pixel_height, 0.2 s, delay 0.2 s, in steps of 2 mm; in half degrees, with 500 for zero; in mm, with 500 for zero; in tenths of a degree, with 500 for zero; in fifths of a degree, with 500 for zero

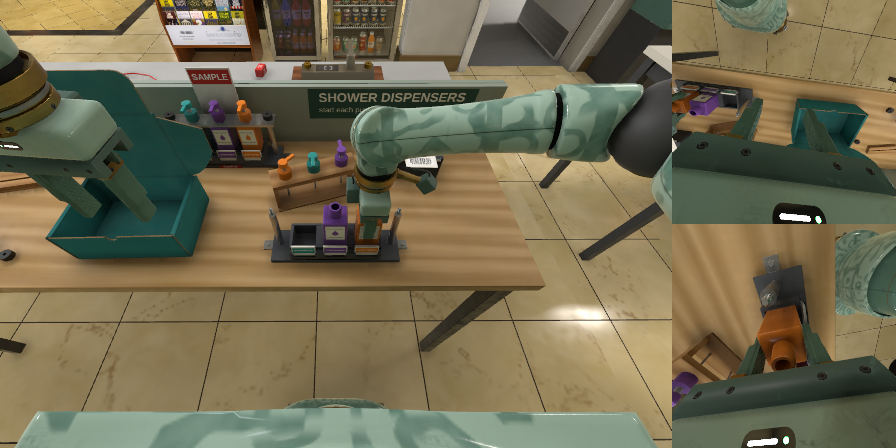R 64 460 326, 0 100 0, 1 0 -100, 47. L -251 249 197, 0 100 0, -100 0 9, 58. Base. Head 0 55. Camera 1351, 0 82 57, 100 0 0

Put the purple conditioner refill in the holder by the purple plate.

R366221445500500500515 L114206551
